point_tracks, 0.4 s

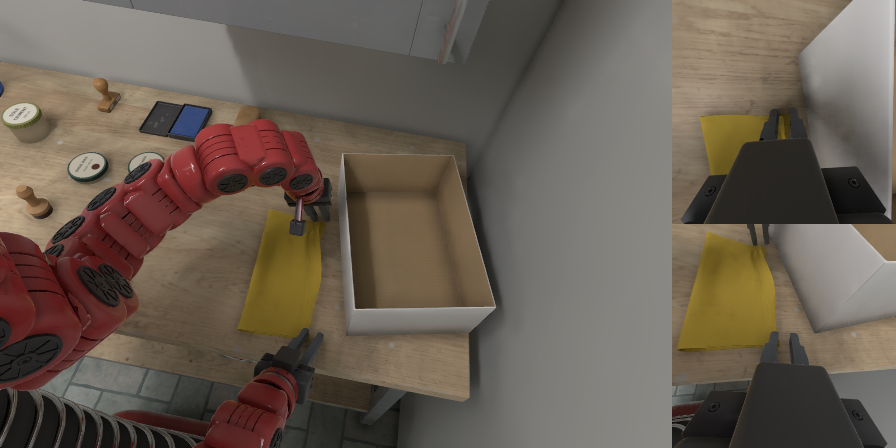R -44 199 705, 28 -25 93, 95 22 -23, 16. L -33 -17 846, 15 35 93, 99 -3 -15, 16. Camera 1599, 7 -55 -83
0: (282.2, 378.0, 0.594)
1: (300.3, 333.8, 0.709)
2: (319.6, 339.7, 0.701)
10: (307.4, 191.1, 0.735)
11: (327.7, 214.9, 0.844)
12: (311.1, 215.4, 0.849)

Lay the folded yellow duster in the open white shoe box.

0: (276.3, 369.8, 0.577)
1: (284.6, 324.5, 0.693)
2: (305.2, 328.6, 0.690)
10: (303.5, 191.3, 0.707)
11: (318.0, 213.4, 0.821)
12: (300.7, 212.5, 0.823)
